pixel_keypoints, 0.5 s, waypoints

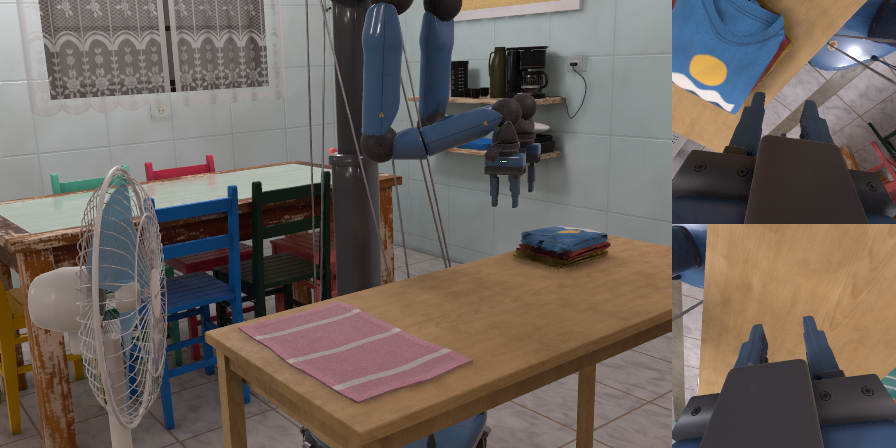R 430 -56 1847, 4 97 22, 91 6 -41, 41. L 524 -104 2046, 4 97 22, -91 -5 41, 40. Base. Camera 1348, -4 -97 -22

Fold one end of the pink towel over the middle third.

R666396499654465500678466500 L683380499671443499693443499 B435451344
